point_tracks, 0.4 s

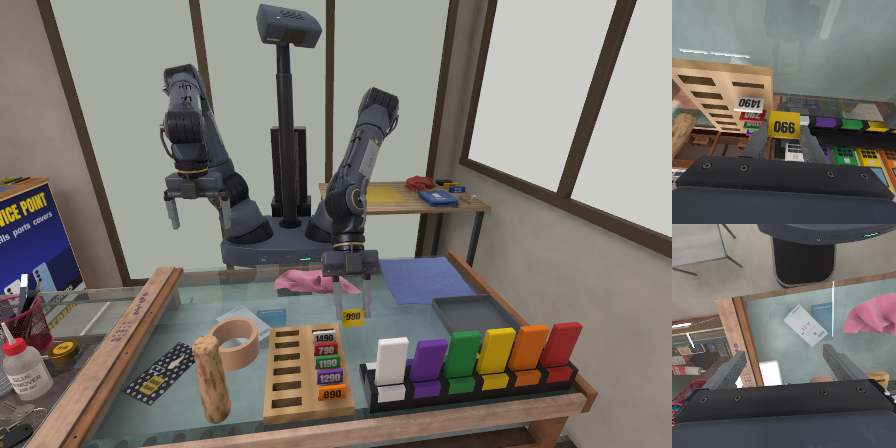R -325 -2 752, -2 92 40, 100 -1 8, 110. L 34 175 612, 6 98 -19, 99 -4 13, 43. Base. Camera 1405, 2 -92 -40
0: (192.7, 173.9, 0.704)
1: (173.1, 222.7, 0.747)
2: (228.4, 222.0, 0.757)
10: (348.1, 251.1, 0.635)
11: (367.9, 310.6, 0.616)
12: (336.5, 312.9, 0.608)
base: (0.000, 0.000, 0.000)

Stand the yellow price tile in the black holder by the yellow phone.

0: (192.8, 173.9, 0.704)
1: (173.1, 222.7, 0.747)
2: (228.3, 222.0, 0.757)
10: (385.2, 255.7, 0.618)
11: (405.8, 317.0, 0.598)
12: (376.2, 319.4, 0.591)
